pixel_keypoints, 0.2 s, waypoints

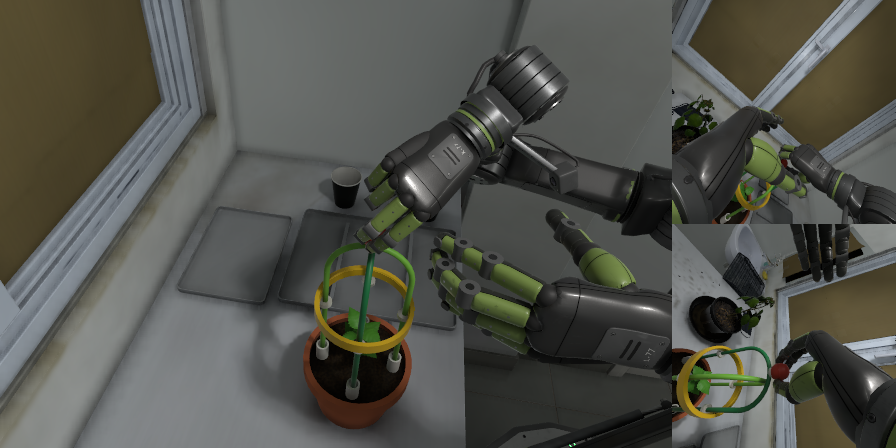R 47 7 560, -59 50 64, -47 43 -77, 20, tips 14 30 124, 24 66 126, 6 65 125, -10 42 56, -22 42 51. L 142 9 409, -40 -57 72, 91 -21 35, 96, tips 15 12 123, 21 -106 124, 4 -106 125, -13 -107 122, -28 -104 102. Base. Camera 781, 4 -72 -69

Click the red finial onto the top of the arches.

R616419501544500492535514511t499500500i500499500m500499500r500500500l501499501 L783673501718494500609538500 B500500500
